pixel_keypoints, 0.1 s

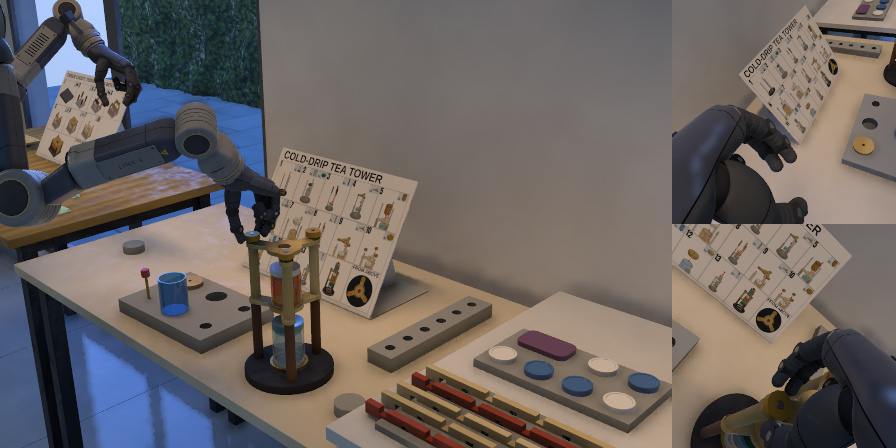R -149 14 1432, 2 94 35, 66 -27 70, 31, tips 15 24 124, 23 70 125, 6 70 125, -10 40 66, -21 40 59. L -507 -285 1881, 3 100 -8, -100 3 -2, 32, tips 15 -24 124, 24 -70 125, 6 -70 125, -10 -40 66, -21 -39 60. Base. Camera 772, -2 -94 -35

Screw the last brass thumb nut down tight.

R411412500406515502424505498t500504500i500496500m500496500r500500500l500500499 L281239500269315500294314500i500499500m500501500r500500499l500500500 B500500500
